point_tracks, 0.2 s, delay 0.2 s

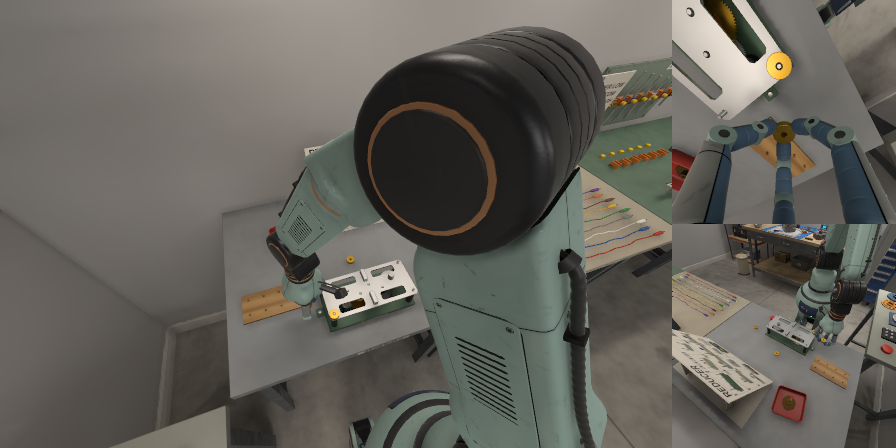R -74 198 643, 0 66 75, -76 48 -43, 19, tips 0 -18 145, 16 9 146, -14 8 146. Base. Camera 715, 0 -65 -76
0: (300.8, 278.2, 0.552)
1: (311.7, 297.3, 0.651)
2: (299.0, 307.0, 0.634)
3: (0.000, -0.018, 0.145)
4: (0.016, 0.009, 0.146)
5: (-0.014, 0.008, 0.146)
base: (0.000, 0.000, 0.000)

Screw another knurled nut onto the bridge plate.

0: (315.4, 252.1, 0.565)
1: (318.5, 274.7, 0.664)
2: (317.4, 283.3, 0.648)
3: (0.000, -0.008, 0.141)
4: (0.000, 0.001, 0.138)
5: (0.000, 0.001, 0.138)
